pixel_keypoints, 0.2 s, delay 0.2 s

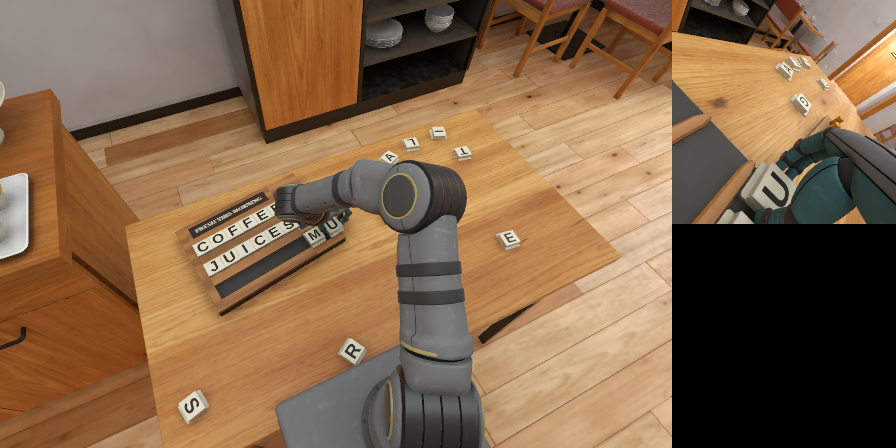R -9 1 908, -1 54 84, 81 -49 32, 35, tips 12 16 104, 20 63 106, 5 63 105. Base. Camera 794, 0 -55 -84

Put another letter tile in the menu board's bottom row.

R478471481472520485486507481t500501500i500500501m500499500 B500500500
